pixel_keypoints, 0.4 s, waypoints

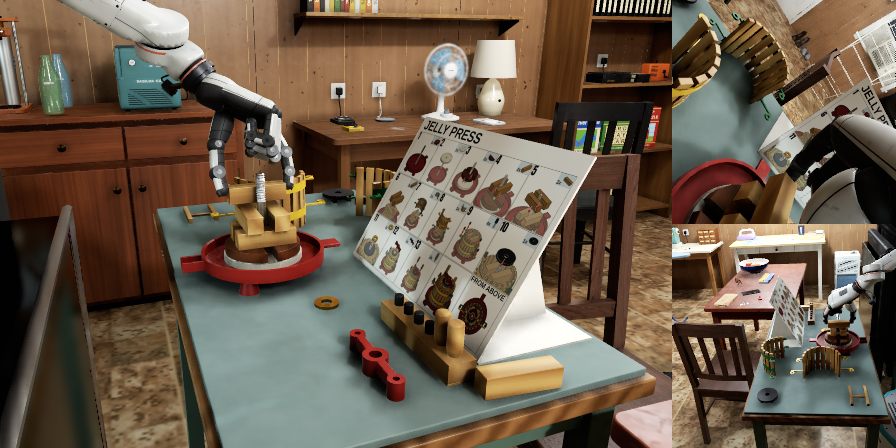R -143 -75 1002, 13 99 -1, 92 -12 37, 68, tips 21 5 177, 21 125 178, 9 64 89, -15 61 79, -31 60 72. Base. Camera 414, 0 -95 -31

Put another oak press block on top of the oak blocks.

R412345501402446503440440498t500504500i500497500m500500500r500501500l501499501
